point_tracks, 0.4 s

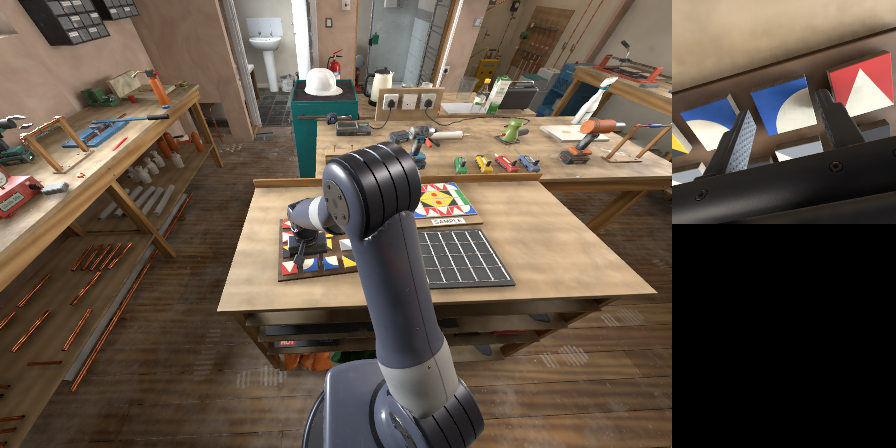R -84 126 760, 0 68 73, -99 11 -11, 58. Base. Camera 674, 0 -69 -72
0: (306.0, 238.5, 0.672)
1: (321.0, 260.2, 0.764)
2: (297.3, 263.3, 0.756)
base: (0.000, 0.000, 0.000)

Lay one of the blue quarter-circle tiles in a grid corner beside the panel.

0: (306.2, 239.1, 0.675)
1: (321.1, 260.7, 0.767)
2: (297.4, 263.7, 0.759)
